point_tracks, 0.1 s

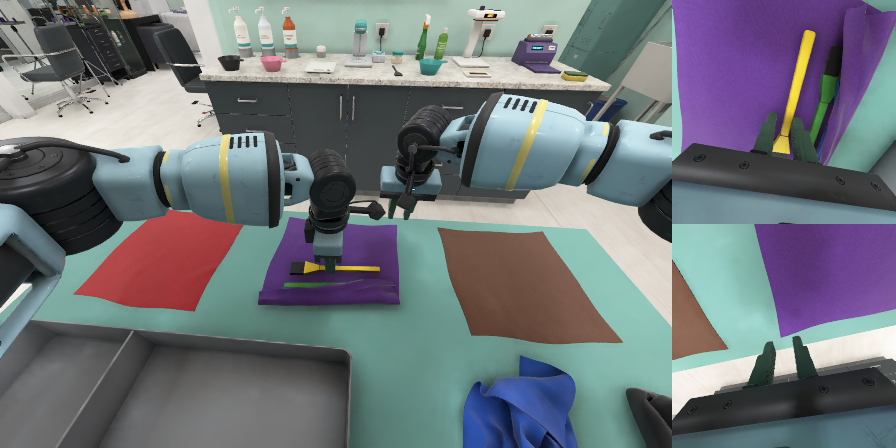R 147 -25 562, 1 58 81, -99 -7 7, 25. L -11 81 509, 0 71 71, -5 71 -71, 22. Base. Head 0 46. Camera 1264, 0 -70 -72
0: (410.4, 174.1, 0.464)
1: (407.6, 213.0, 0.560)
2: (388.2, 211.6, 0.563)
10: (328.7, 220.8, 0.424)
11: (329.2, 269.4, 0.494)
12: (330.4, 253.3, 0.523)
base: (0.000, 0.000, 0.000)
head: (-0.001, 0.801)

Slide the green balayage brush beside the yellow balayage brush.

0: (410.3, 174.1, 0.464)
1: (407.6, 213.0, 0.560)
2: (388.2, 211.6, 0.563)
10: (329.4, 217.5, 0.431)
11: (329.6, 265.5, 0.502)
12: (331.1, 249.8, 0.531)
